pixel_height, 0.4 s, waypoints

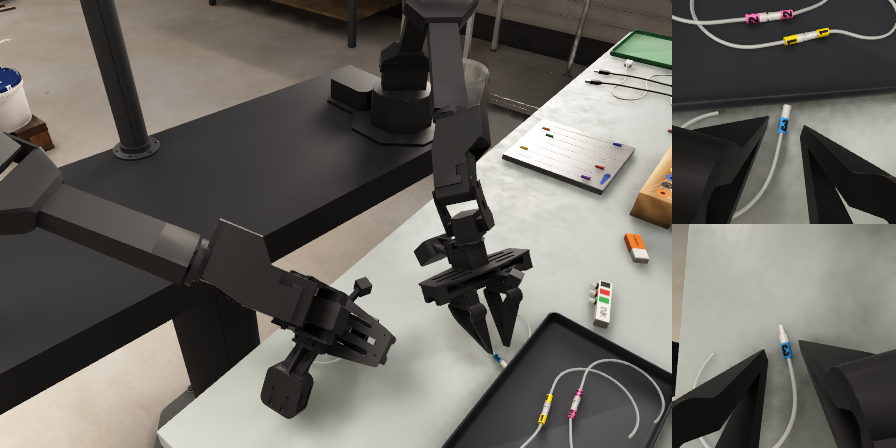R 26 550 455, 33 82 47, 83 -1 -56, 25. L 207 548 440, 27 81 -52, -89 0 -46, 25. Camera 572, 0 63 78, 100 0 0

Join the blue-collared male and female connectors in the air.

R355335012500500500494 L493348012501499501494
